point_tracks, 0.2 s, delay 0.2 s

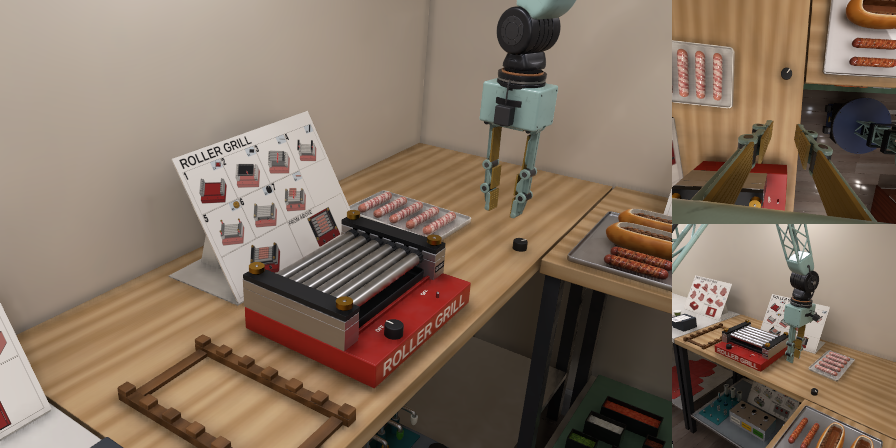R 343 -47 1371, -3 92 40, 75 29 -60, 44. Base. Camera 688, 1 -91 -42
0: (511.5, 143.2, 1.323)
1: (489.7, 195.9, 1.390)
2: (518.1, 204.3, 1.352)
base: (0.000, 0.000, 0.000)

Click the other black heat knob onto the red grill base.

0: (530.6, 142.2, 1.408)
1: (509.6, 191.6, 1.477)
2: (537.1, 199.2, 1.440)
